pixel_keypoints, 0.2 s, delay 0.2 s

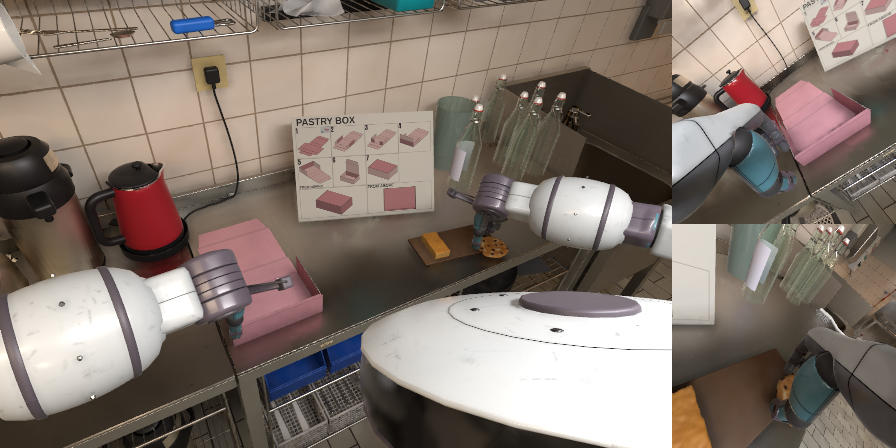R 411 39 1172, -2 76 65, 62 -50 60, 29, tips 24 24 151, 23 91 148, 9 55 82. L -199 180 793, -3 76 64, 42 59 -69, 37, tips 21 -29 153, 29 -87 154, 6 -87 154. Base. Camera 1700, 3 -76 -64

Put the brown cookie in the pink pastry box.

R659470498644526501650515496t498504500i500497500m500500500 L386575501399659498391621503t500500500i500500500m500500500 B500500500
